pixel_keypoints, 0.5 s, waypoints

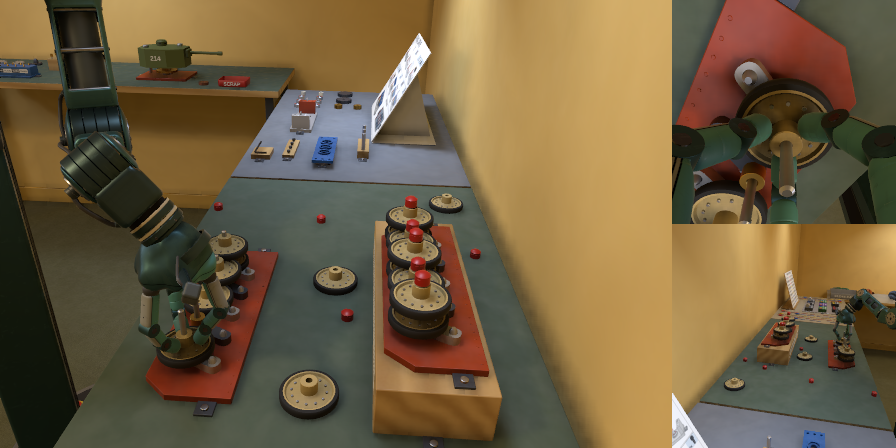R -200 145 695, -2 89 45, -100 -4 4, 21, tips 0 -19 152, 17 10 152, -16 9 152. Base. Camera 500, 2 -89 -46

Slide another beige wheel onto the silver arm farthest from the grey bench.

R338530491369650491327646492t500493500i505503500m493504500
